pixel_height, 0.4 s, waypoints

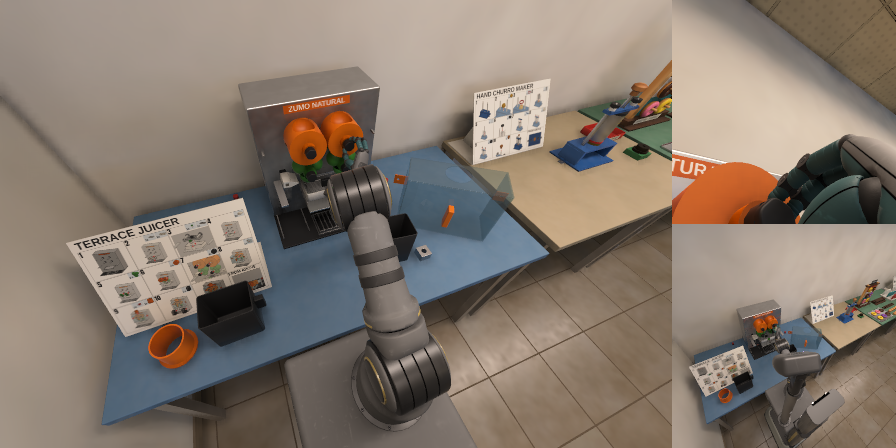R 39 448 668, -35 0 94, 57 -79 21, 25, tips 13 20 104, 18 57 105, 3 56 105. Base. Camera 786, 0 77 64, 100 0 0

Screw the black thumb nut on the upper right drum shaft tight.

R349145336460500609485t501520494i499489497m501494498 B500500500
